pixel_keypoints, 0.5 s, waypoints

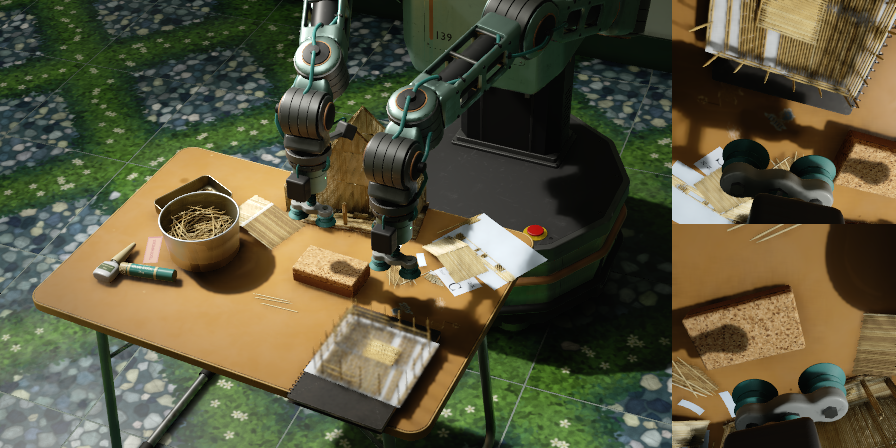R -37 -10 1761, 3 81 59, -89 -25 39, 40. L 87 66 1659, 4 81 58, -89 -23 39, 40. Camera 1193, -6 -78 -63

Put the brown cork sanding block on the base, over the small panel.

R413337517433441516402428516 L515426552495523543530536544
